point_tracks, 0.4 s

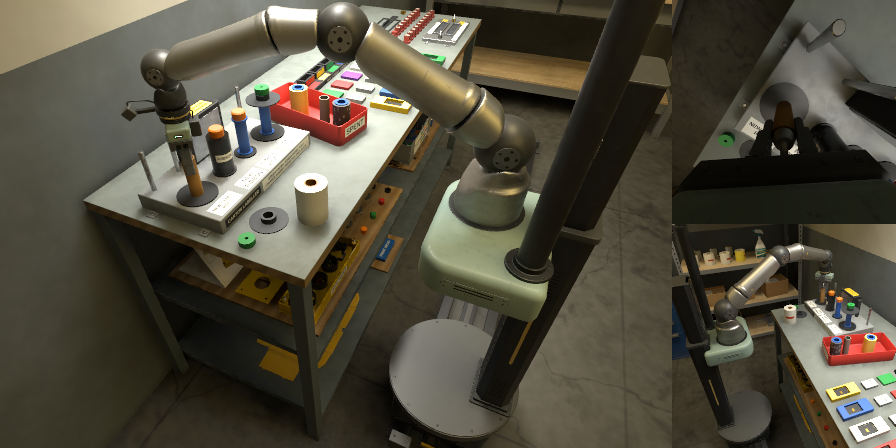R -337 -135 991, 2 75 67, -30 -63 71, 29. Base. Camera 1546, -1 -74 -67
0: (174.9, 116.9, 0.911)
1: (189.3, 170.1, 0.973)
2: (188.1, 158.7, 1.009)
base: (0.000, 0.000, 0.000)

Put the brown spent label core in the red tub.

0: (173.2, 110.6, 0.901)
1: (187.7, 164.4, 0.965)
2: (186.7, 153.9, 0.997)
